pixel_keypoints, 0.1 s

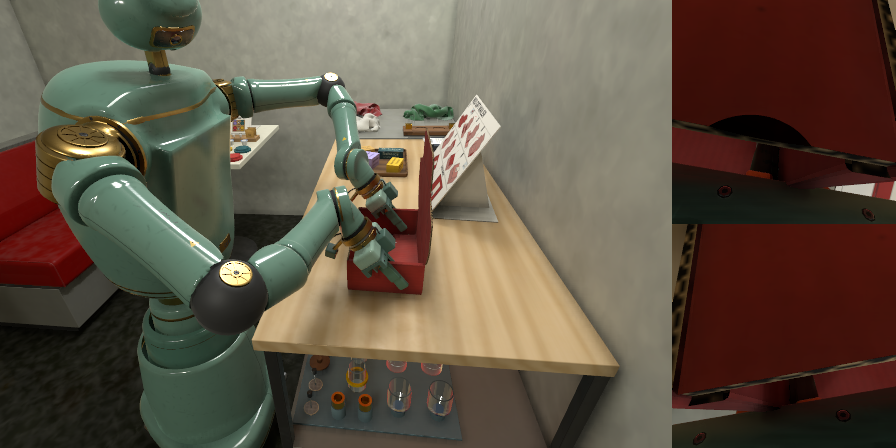R 134 116 731, 66 70 28, 16 -49 86, 9. L 173 1 932, 64 71 29, 16 -50 85, 10. Base. Camera 1300, -4 -87 -50

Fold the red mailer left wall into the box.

R525533512564595512564584504 L534460512564504504564511511 B500500500
